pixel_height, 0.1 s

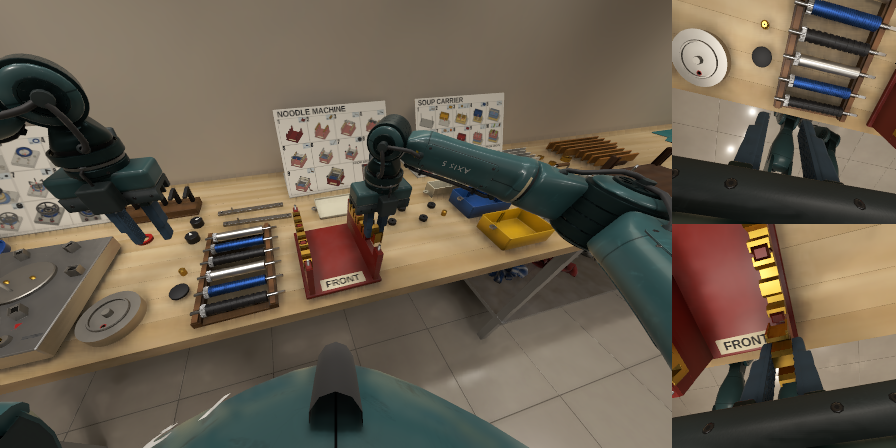R 85 349 367, -1 100 0, 96 1 27, 19. L -308 263 268, 0 100 0, 96 0 27, 32. Base. Head 0 42. Camera 486, 0 67 74, 100 0 0

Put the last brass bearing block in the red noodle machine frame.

R373231132501501500481 L151232223 B500500500
